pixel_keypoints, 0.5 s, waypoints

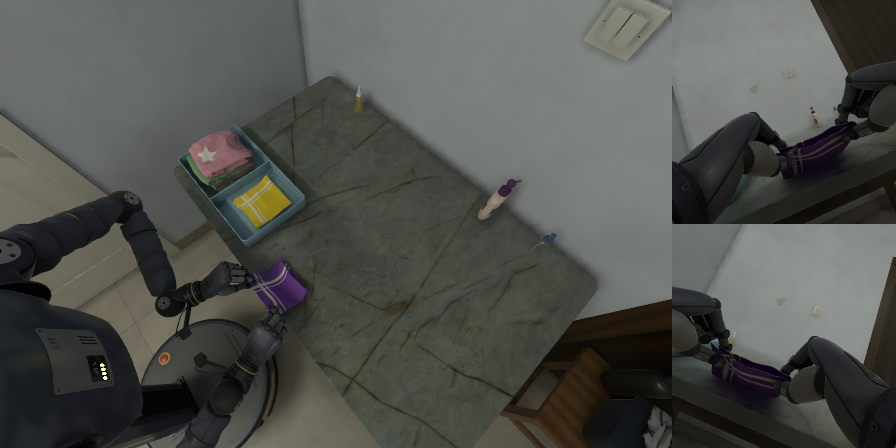R -158 230 803, 33 -47 82, 42 -70 -57, 0, tips 15 37 125, 17 52 126, 6 45 62, -10 43 56, -22 42 51. L -227 160 841, 83 6 55, -43 70 57, 0, tips 15 -38 126, 16 -54 126, 6 -45 63, -10 -43 56, -22 -42 51. Base. Camera 876, -2 -44 -90

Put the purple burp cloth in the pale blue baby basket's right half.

R443601286454577340459568350t502521492i504479491m500500500r499500500l500500500 L389494306427529345433520355t502477491i504522491m500500500r500501500l500500500
